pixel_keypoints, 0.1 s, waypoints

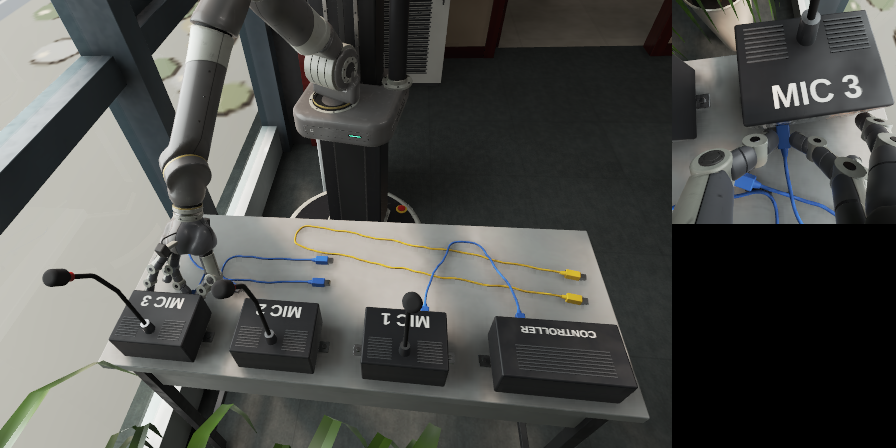R -319 148 949, -7 93 37, -94 -18 28, 12, tips 0 -19 175, 30 94 176, 0 16 178, -30 94 177. Base. Camera 831, -8 -66 -74

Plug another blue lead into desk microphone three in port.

R354524500364600499350593501t500496500i500501499m500505500r500500500 B500500500
